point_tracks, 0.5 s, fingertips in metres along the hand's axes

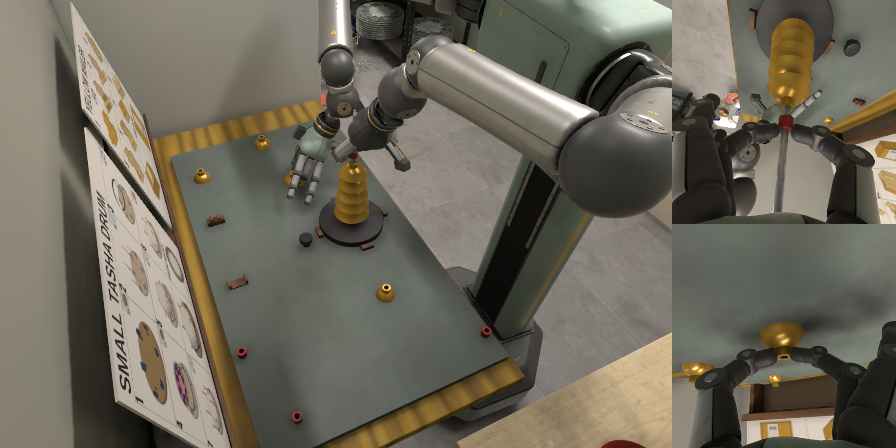R -105 -124 1146, -52 65 56, 13 70 -70, 12, tips 0 -16 129, 23 102 129, 0 14 131, -23 102 129. L 37 -145 910, -28 24 93, -81 46 -36, 11, tips 0 17 129, 23 -78 145, 0 -12 131, -23 -78 145. Base. Camera 1680, 0 -67 -74
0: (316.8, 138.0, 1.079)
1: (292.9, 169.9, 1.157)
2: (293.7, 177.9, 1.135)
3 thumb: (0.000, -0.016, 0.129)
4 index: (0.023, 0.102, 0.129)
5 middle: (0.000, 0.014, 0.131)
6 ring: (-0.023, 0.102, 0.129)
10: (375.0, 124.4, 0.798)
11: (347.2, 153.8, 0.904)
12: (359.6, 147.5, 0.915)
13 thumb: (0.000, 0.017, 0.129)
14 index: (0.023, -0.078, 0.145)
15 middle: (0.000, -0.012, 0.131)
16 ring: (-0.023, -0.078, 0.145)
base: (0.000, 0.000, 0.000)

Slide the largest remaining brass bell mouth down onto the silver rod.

0: (316.7, 137.5, 1.078)
1: (293.0, 170.9, 1.152)
2: (293.4, 175.9, 1.138)
3 thumb: (0.000, -0.013, 0.127)
4 index: (0.023, 0.095, 0.135)
5 middle: (0.000, 0.007, 0.128)
6 ring: (-0.023, 0.094, 0.136)
10: (374.6, 131.0, 0.808)
11: (346.7, 159.5, 0.914)
12: (359.6, 152.9, 0.926)
13 thumb: (0.000, 0.018, 0.129)
15 middle: (0.000, -0.013, 0.131)
